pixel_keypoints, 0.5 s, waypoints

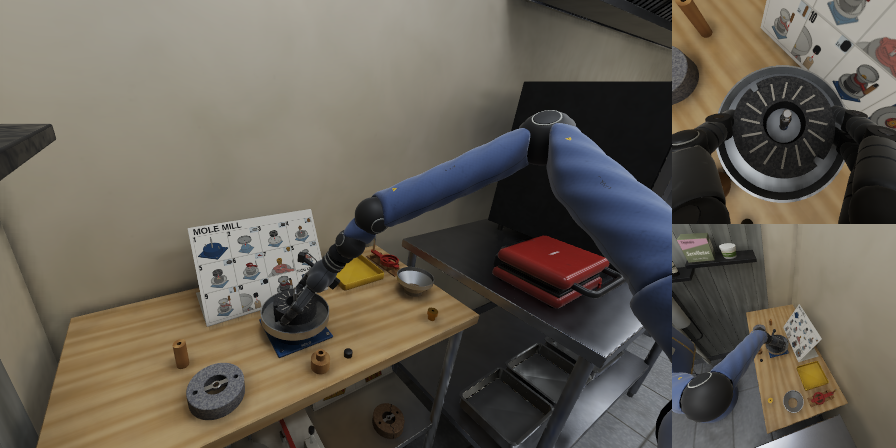R -116 230 902, -58 69 44, 24 -37 90, 117, tips 0 -71 177, 15 69 179, -15 70 178. Base. Camera 666, 5 -92 -39

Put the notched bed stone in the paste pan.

R482581502451639510466600495t500523501i500478501m500485501 B500500500
